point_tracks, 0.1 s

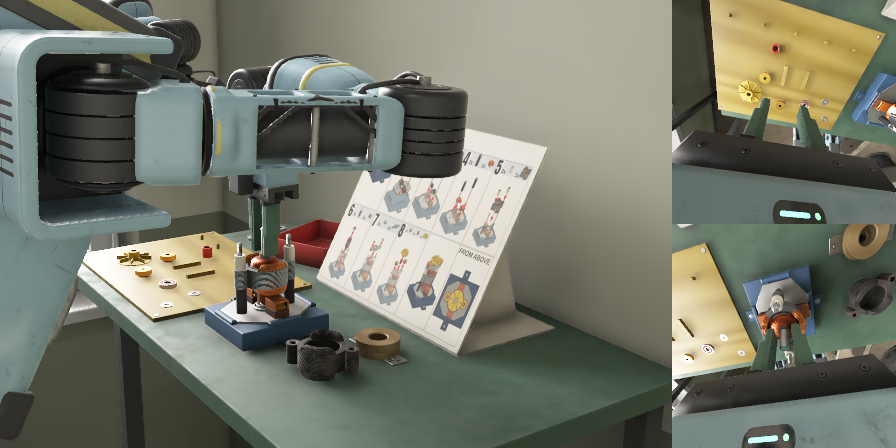R -98 28 1287, 0 96 27, 55 23 -81, 22. L -256 -82 1504, 0 96 28, 54 23 -81, 39. Base. Camera 500, 0 -96 -28
0: (261.9, 157.8, 1.255)
1: (256.5, 239.4, 1.304)
2: (271.2, 246.8, 1.271)
10: (173.0, 97.9, 1.471)
11: (184.0, 175.7, 1.481)
12: (169.3, 168.8, 1.528)
base: (0.000, 0.000, 0.000)

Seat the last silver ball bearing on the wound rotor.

0: (261.8, 150.6, 1.252)
1: (256.4, 232.5, 1.302)
2: (271.1, 239.9, 1.268)
10: (170.1, 112.1, 1.456)
11: (180.9, 190.5, 1.466)
12: (166.6, 183.0, 1.514)
